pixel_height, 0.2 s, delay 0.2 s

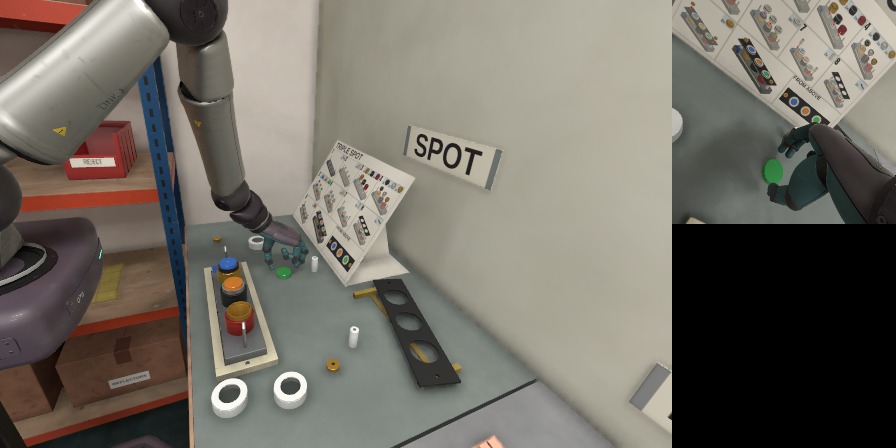R -99 436 670, 2 100 1, 91 -2 41, 45, tips 15 16 124, 24 77 125, 6 77 126, -10 41 66, -21 39 59. Base. Camera 472, 3 43 90, 100 -7 0

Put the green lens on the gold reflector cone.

R283269015500500500486t500507500i500492500m500491500l500500500 B500500500
